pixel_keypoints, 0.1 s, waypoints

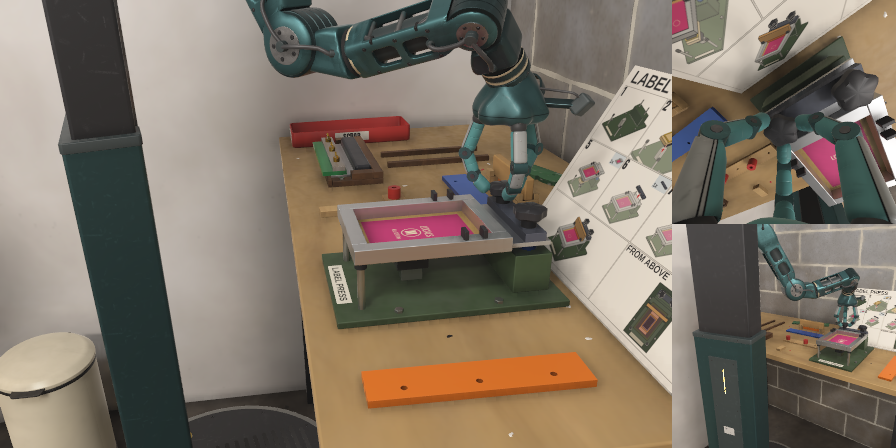R 237 -55 856, 3 92 39, -84 24 -49, 35, tips 0 -28 152, 20 12 152, -23 13 152. Base. Camera 412, -4 -92 -39

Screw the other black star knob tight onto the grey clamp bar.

R675288481682411485655425478t500498500i501501500m498501500 B500500500
